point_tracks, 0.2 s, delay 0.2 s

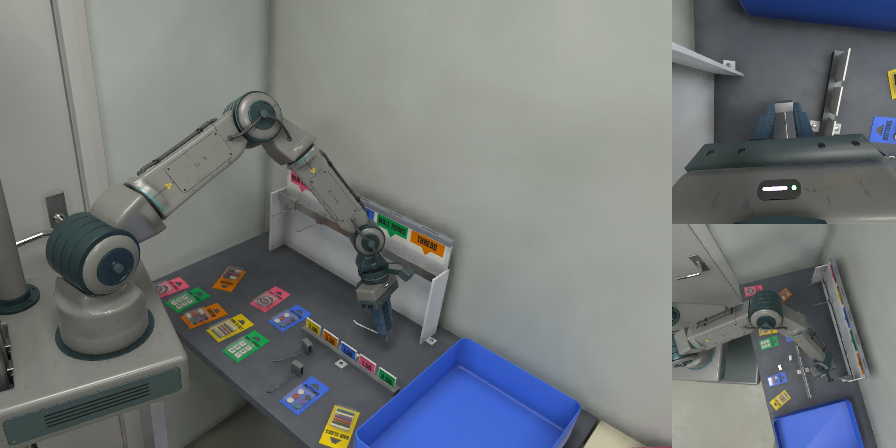R 114 235 1286, 21 92 32, -52 38 -77, 25. Base. Camera 906, 8 -86 -50
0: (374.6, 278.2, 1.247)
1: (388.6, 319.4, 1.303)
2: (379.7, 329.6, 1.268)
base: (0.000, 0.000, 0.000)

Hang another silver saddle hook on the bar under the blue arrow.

0: (362.3, 237.4, 1.250)
1: (371.7, 279.5, 1.310)
2: (370.8, 284.3, 1.293)
